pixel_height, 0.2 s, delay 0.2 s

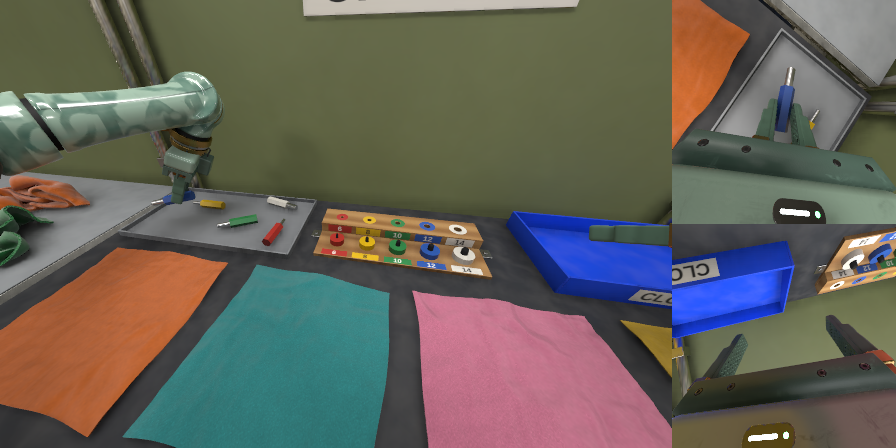R 409 186 232, -7 58 81, -100 -8 -3, 110. L -350 239 446, -49 87 -4, -20 -6 98, 20. Base. Head 20 36. Camera 317, 0 58 81, 100 0 0

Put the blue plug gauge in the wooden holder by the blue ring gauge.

R644235130 L212193085515487475480 B500500500
